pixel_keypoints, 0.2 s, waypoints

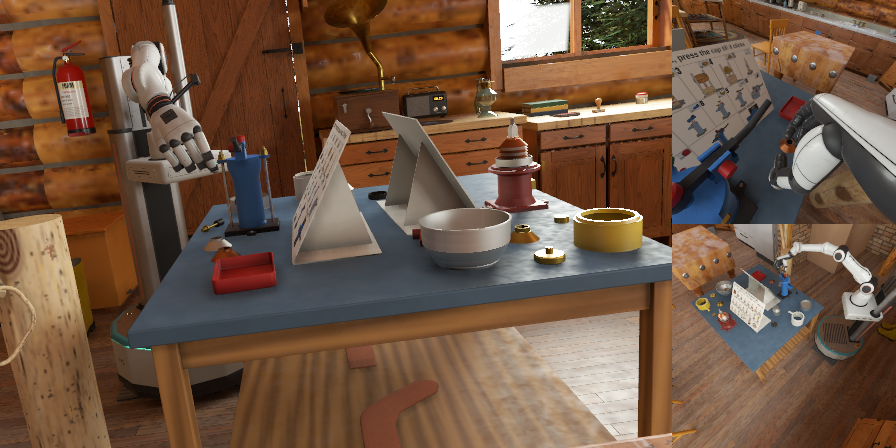R -293 -125 1424, 48 81 34, 32 20 -93, 16, tips 24 40 155, 24 93 157, 9 61 105, -14 57 94, -31 56 84. Base. Camera 1097, -11 -97 -23

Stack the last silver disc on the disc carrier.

R351391507378452509380456504t500500500i500500500m500500500r500501499l500500500 B500500500
